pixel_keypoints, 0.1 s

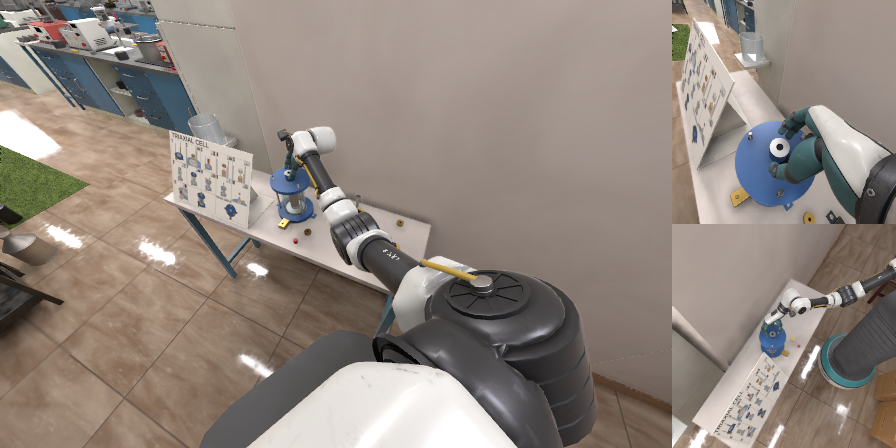R -168 -191 814, -44 64 63, -24 -76 61, 47, tips 15 16 125, 24 78 126, 6 78 126, -10 40 66, -21 39 59. Base. Head -35 50. Camera 714, 0 -64 -77

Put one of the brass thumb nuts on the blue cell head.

R473374469461425479460411474t500504500i500497499m500497499r500500499l500500500
